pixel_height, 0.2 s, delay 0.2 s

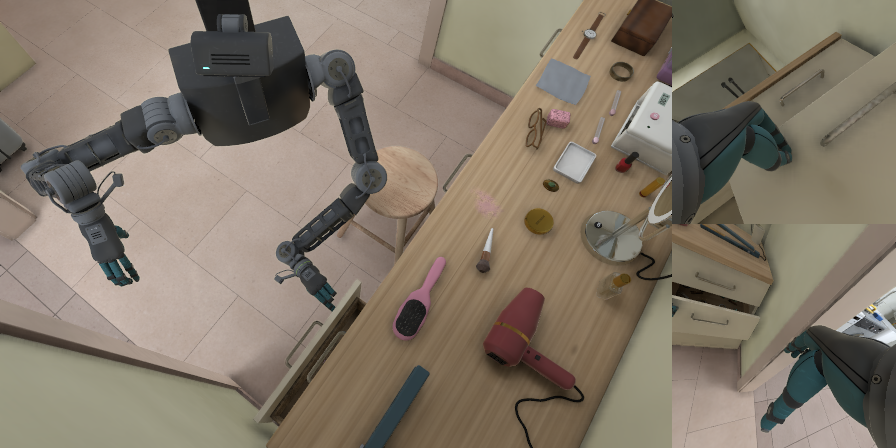R -511 987 350, 0 100 0, 34 0 -94, 96, tips 15 -12 123, 21 106 124, 4 106 125, -13 107 122. L -37 1324 302, 64 41 -65, -20 90 38, 0, tips 14 -41 124, 18 -52 125, 6 -44 68, -10 -41 60. Base. Camera 1489, -2 92 40, 100 2 0

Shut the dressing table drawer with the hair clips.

R128255501 L350319165490482498500t501497498i500501500m500500500r500500500 B500500500
